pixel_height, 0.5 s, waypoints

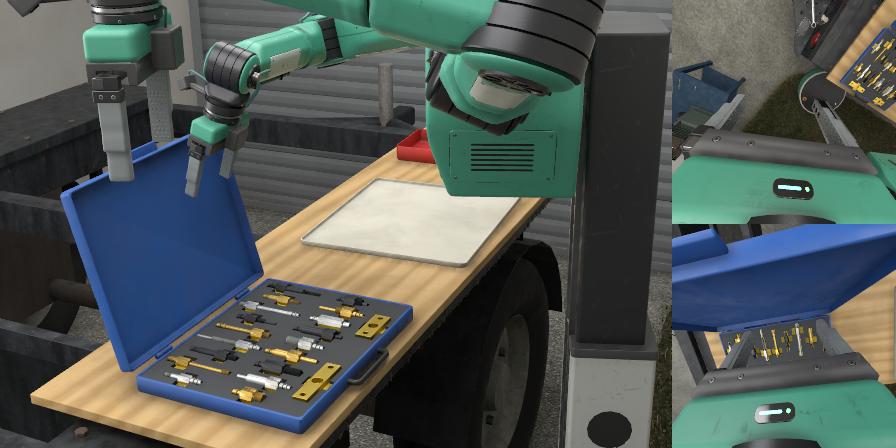R -236 557 1636, -27 95 14, 47 0 89, 92. L -193 277 916, 0 100 0, 15 0 99, 110. Base. Camera 827, -1 37 93, 100 4 0

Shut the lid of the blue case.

R150125376509500518500 L142146550500500500500 B500500500
